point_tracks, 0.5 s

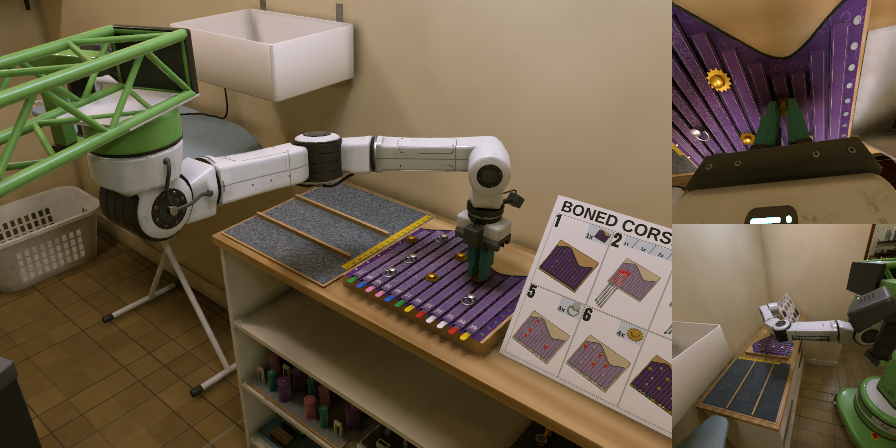R 287 94 1241, 3 88 48, 72 32 -62, 14. Base. Camera 752, -3 -88 -48
0: (483.3, 217.0, 1.183)
1: (470.7, 266.6, 1.252)
2: (485.5, 272.8, 1.230)
base: (0.000, 0.000, 0.000)

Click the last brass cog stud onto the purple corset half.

0: (482.6, 224.6, 1.192)
1: (473.2, 274.7, 1.256)
2: (481.7, 278.4, 1.243)
